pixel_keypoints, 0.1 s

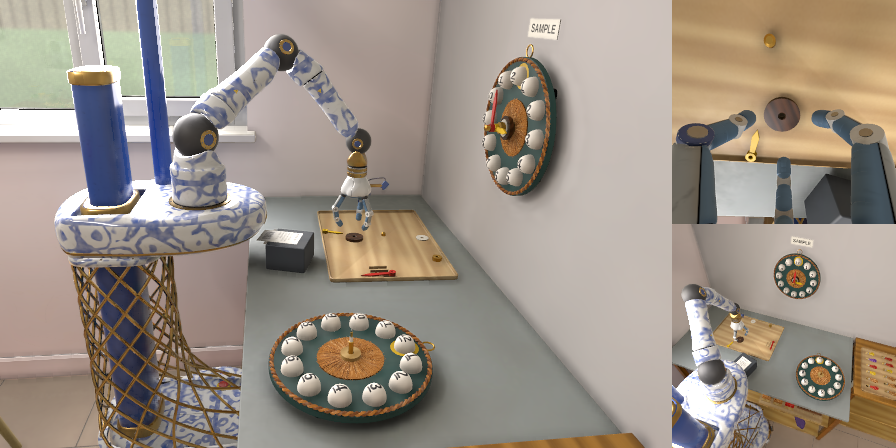R 57 -8 1587, -3 93 38, -33 35 -88, 72, tips 0 -44 147, 38 22 147, -38 22 147. Base. Camera 660, 3 -92 -38

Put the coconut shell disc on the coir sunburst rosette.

R519440502522486504513503499i501501499m500500500 B500500500
